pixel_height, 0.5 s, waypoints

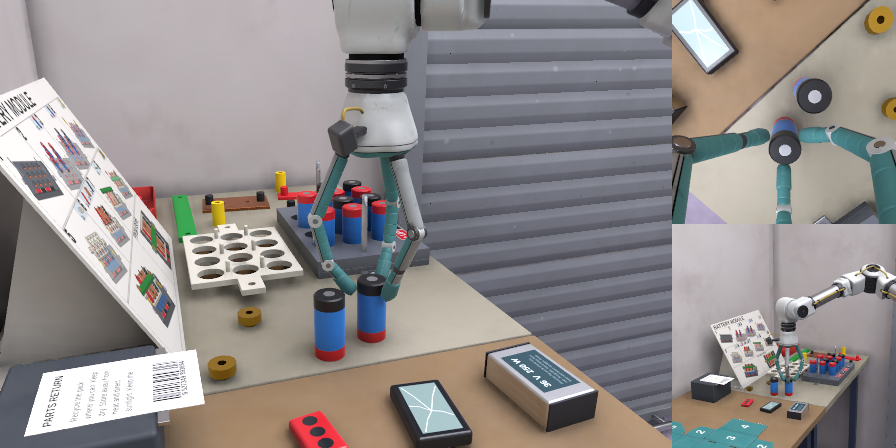R 38 254 564, 0 100 1, -59 0 81, 35, tips 0 -23 200, 21 12 200, -21 12 200. Base. Camera 320, 0 31 95, 100 1 0

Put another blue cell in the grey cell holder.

R372280067500500500477t500518494i477487491m523487492 B500500500
